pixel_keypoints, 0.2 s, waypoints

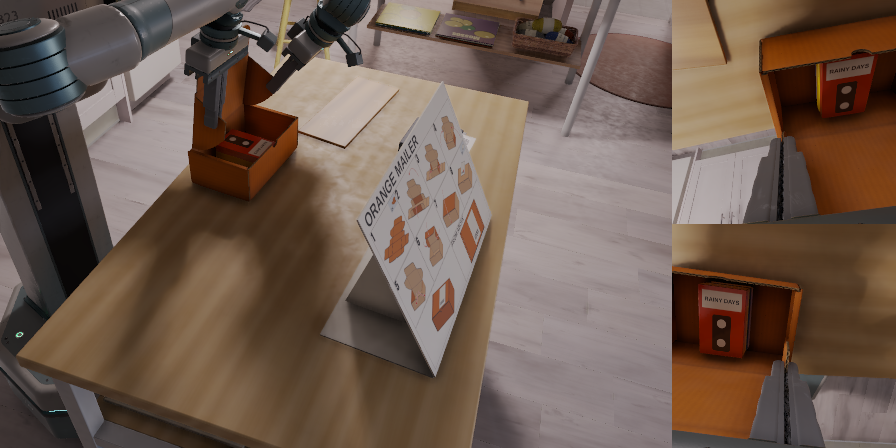R -231 -196 1106, -21 68 70, -41 59 -70, 2. L -129 -293 1243, -58 42 70, -42 59 -70, 2. Base. Camera 768, 6 -74 -67

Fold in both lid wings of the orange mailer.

R400282503387352504383358507 L481268509442308507445303504 B500500500
